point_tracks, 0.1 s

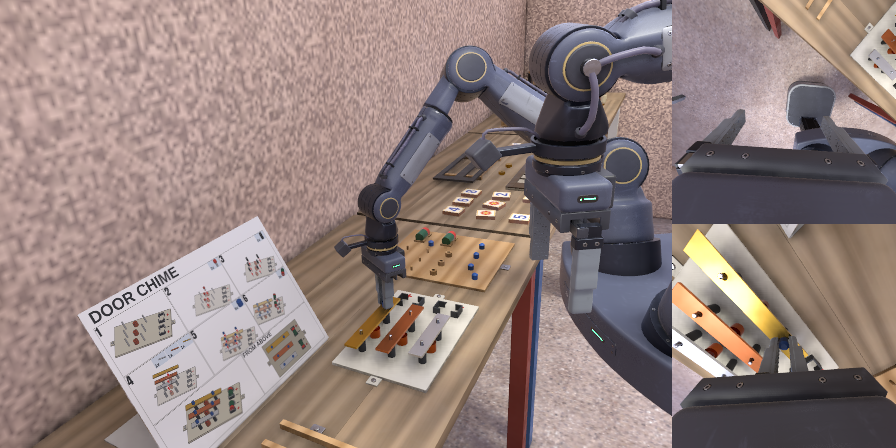R 107 164 1152, 9 92 37, -41 -31 86, 14. L 244 54 587, 9 92 38, 1 -38 92, 110. Base. Camera 651, -9 -92 -38
0: (381.2, 248.9, 1.107)
1: (388.3, 302.7, 1.137)
2: (380.6, 295.9, 1.166)
10: (564.6, 166.7, 0.541)
11: (537.0, 246.8, 0.647)
12: (581.3, 302.4, 0.527)
base: (0.000, 0.000, 0.000)

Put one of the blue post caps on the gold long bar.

0: (381.2, 248.7, 1.107)
1: (389.5, 303.5, 1.133)
2: (379.5, 294.8, 1.170)
10: (564.5, 166.6, 0.541)
11: (537.0, 246.8, 0.647)
12: (581.3, 302.4, 0.526)
